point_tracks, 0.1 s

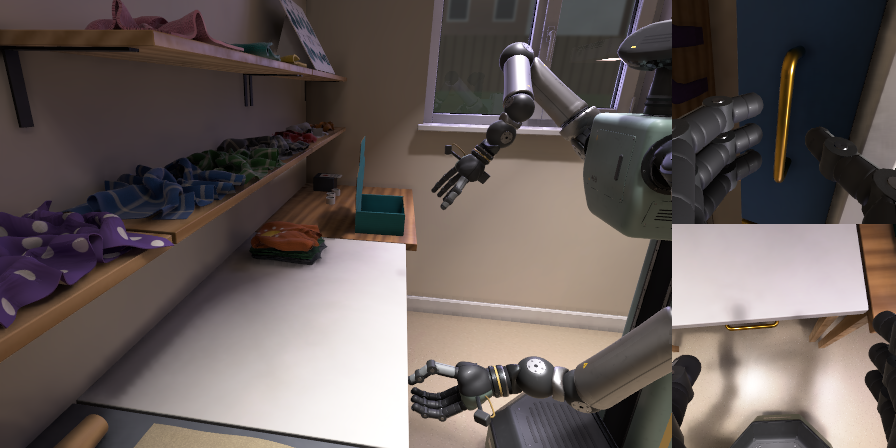R 318 -76 1169, -58 73 35, 17 -31 94, 119, tips 0 -69 145, 23 67 147, 0 67 147, -23 67 147. L 169 345 824, -95 20 23, -26 -93 -27, 30, tips 0 24 145, 23 -23 146, 0 -23 147, -23 -23 146. Base. Camera 1268, 2 -95 -32
0: (471.0, 165.4, 1.128)
1: (444.7, 203.4, 1.104)
2: (440.5, 191.6, 1.234)
3: (0.000, -0.069, 0.145)
4: (0.023, 0.067, 0.147)
5: (0.000, 0.067, 0.147)
6: (-0.023, 0.067, 0.147)
10: (475.5, 382.4, 0.796)
11: (413.5, 378.9, 0.817)
12: (418.5, 398.2, 0.831)
13: (0.000, 0.024, 0.145)
14: (0.023, -0.023, 0.146)
15: (0.000, -0.023, 0.147)
16: (-0.023, -0.023, 0.146)
base: (0.000, 0.000, 0.000)

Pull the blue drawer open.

0: (471.0, 165.4, 1.127)
1: (444.7, 203.4, 1.104)
2: (440.5, 191.6, 1.234)
10: (468.7, 382.4, 0.800)
11: (407.1, 378.9, 0.821)
12: (412.2, 398.4, 0.834)
13: (0.000, 0.025, 0.145)
14: (0.023, -0.024, 0.146)
